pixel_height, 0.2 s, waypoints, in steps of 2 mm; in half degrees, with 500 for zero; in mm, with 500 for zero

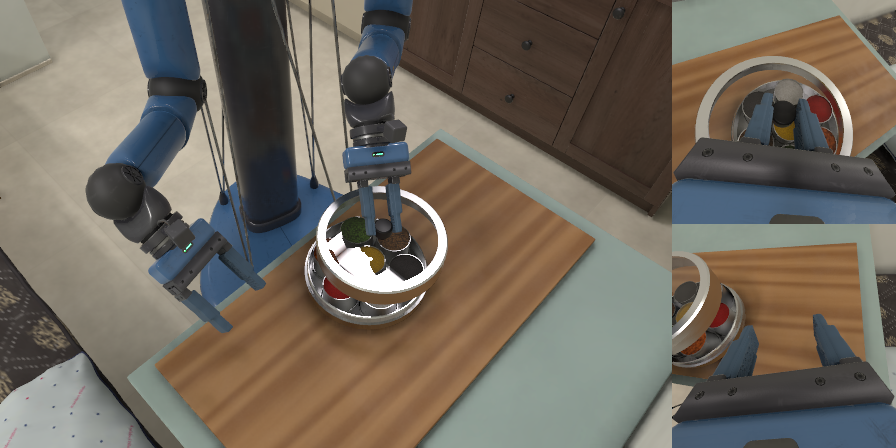R -130 711 398, 69 60 -41, -51 1 -86, 69. L 80 697 524, 12 61 -78, -99 0 -15, 29. Camera 1613, 1 80 60, 100 -1 0

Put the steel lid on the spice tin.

R236304451500501500500 L371232456500506500489
